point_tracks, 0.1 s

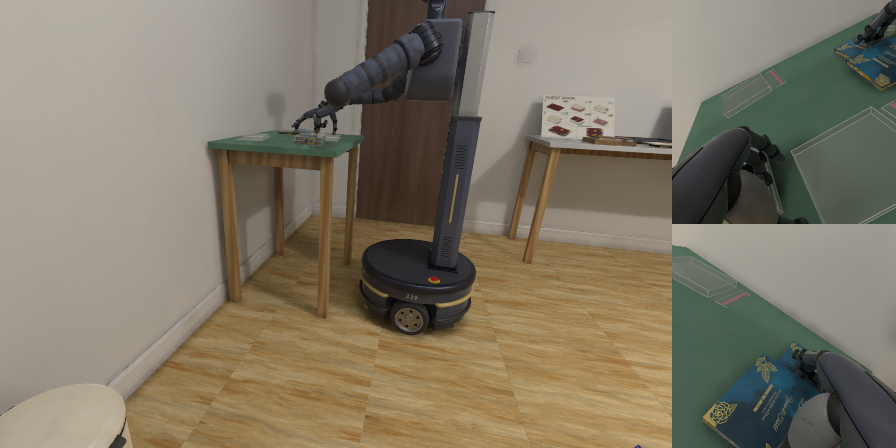R -152 -499 1829, -18 98 11, -98 -18 -6, 96, tips 18 -11 122, 24 128 112, 4 109 125, -12 105 122, -37 122 87. L -50 -421 1556, -3 85 53, 99 10 -10, 44, tips 15 -6 124, 15 -88 126, 6 -44 74, -10 -40 66, -21 -39 60. Base. Camera 956, 4 -94 -34
0: (310.6, 107.2, 1.816)
1: (317.3, 132.0, 1.833)
2: (295.9, 127.8, 1.826)
3: (0.018, -0.011, 0.122)
4: (0.024, 0.128, 0.112)
5: (0.004, 0.109, 0.125)
6: (-0.012, 0.105, 0.122)
7: (-0.037, 0.122, 0.087)
10: (324.5, 103.6, 1.492)
11: (331.0, 131.3, 1.553)
12: (317.1, 130.2, 1.559)
13: (0.015, -0.006, 0.124)
14: (0.015, -0.088, 0.126)
15: (0.006, -0.044, 0.074)
16: (-0.010, -0.040, 0.066)
17: (-0.021, -0.039, 0.060)
base: (0.000, 0.000, 0.000)

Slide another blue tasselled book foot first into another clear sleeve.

0: (310.7, 107.5, 1.818)
1: (317.5, 132.3, 1.834)
2: (296.1, 128.2, 1.827)
3: (0.015, 0.000, 0.124)
4: (0.024, 0.129, 0.111)
5: (0.003, 0.102, 0.125)
6: (-0.011, 0.090, 0.125)
7: (-0.036, 0.121, 0.087)
10: (324.5, 103.6, 1.492)
11: (331.0, 131.3, 1.553)
12: (317.0, 130.3, 1.559)
14: (0.015, -0.087, 0.125)
